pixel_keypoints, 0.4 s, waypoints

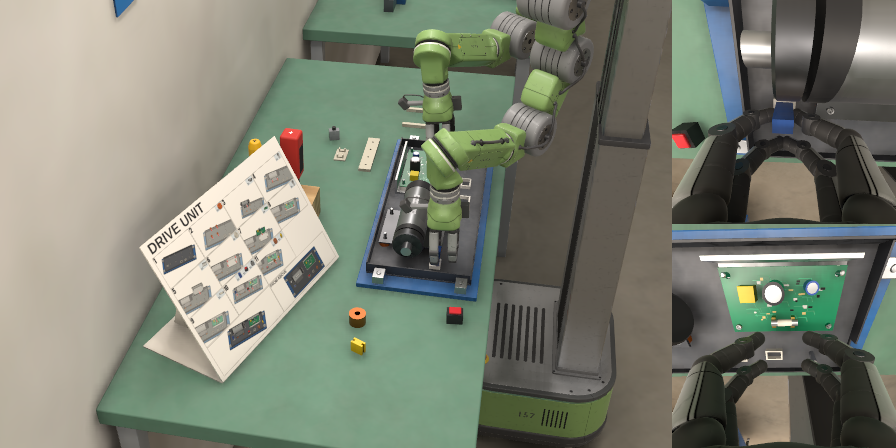R 250 -177 2116, 15 80 57, 19 -59 78, 41, tips 19 -28 147, 18 29 147, -18 29 146, -18 -29 146. L 227 65 1886, 7 80 59, 19 -59 78, 13, tips 18 14 145, 18 -15 146, -18 -5 145, -18 4 145. Base. Camera 1246, -2 -79 -61

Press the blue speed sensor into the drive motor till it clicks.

R600319500603394501606377498t500499500i500500500m500499500r500501500 L606475500607540497606549502t500468480i500546468m500541464r500458464 B501499500
